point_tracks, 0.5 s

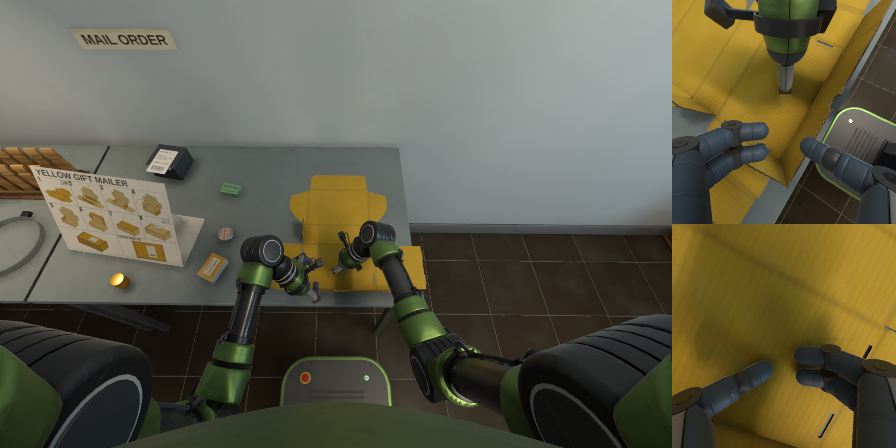R 48 135 983, -1 32 95, 86 -47 17, 20, tips 0 -19 129, 12 18 131, -12 18 131. L -64 154 850, 33 14 93, 42 87 -28, 29, tips 0 23 129, 12 -22 131, -12 -22 130. Base. Head 0 60. Camera 925, 0 -50 -87
0: (351.3, 255.5, 0.869)
1: (344.0, 265.9, 0.980)
2: (354.2, 260.1, 0.986)
3: (0.000, -0.019, 0.129)
4: (0.012, 0.018, 0.131)
5: (-0.012, 0.018, 0.131)
10: (294.0, 277.4, 0.738)
11: (316.3, 283.6, 0.843)
12: (309.7, 268.3, 0.856)
13: (0.000, 0.023, 0.129)
14: (0.012, -0.022, 0.131)
15: (-0.012, -0.022, 0.130)
base: (0.000, 0.000, 0.000)
head: (-0.002, 1.048)

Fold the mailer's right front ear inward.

0: (350.7, 257.5, 0.877)
1: (342.3, 268.5, 0.987)
2: (355.7, 260.6, 0.995)
3: (0.000, -0.032, 0.136)
10: (294.3, 294.5, 0.729)
11: (318.0, 297.9, 0.833)
12: (316.7, 280.8, 0.841)
14: (0.012, -0.023, 0.131)
15: (-0.012, -0.023, 0.131)
